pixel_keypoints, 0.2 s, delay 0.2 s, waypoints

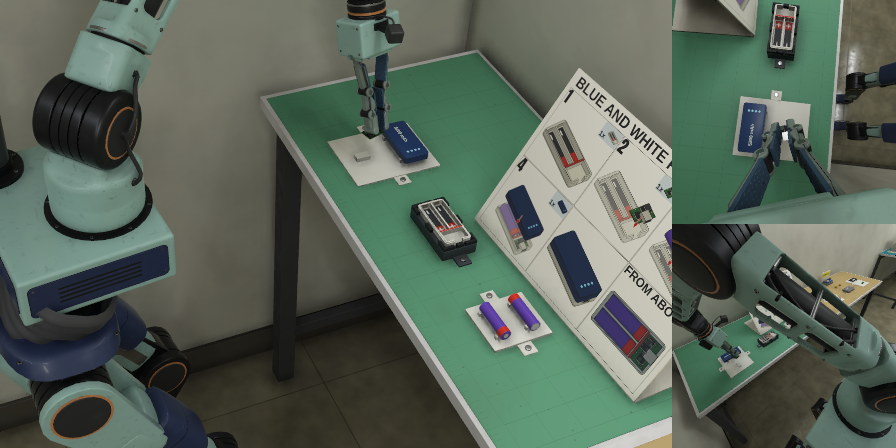R 68 -178 1855, 10 90 43, -70 37 -62, 12. Base. Camera 1204, 5 -74 -68

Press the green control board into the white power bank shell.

R560269465557359476558370478 B500500500
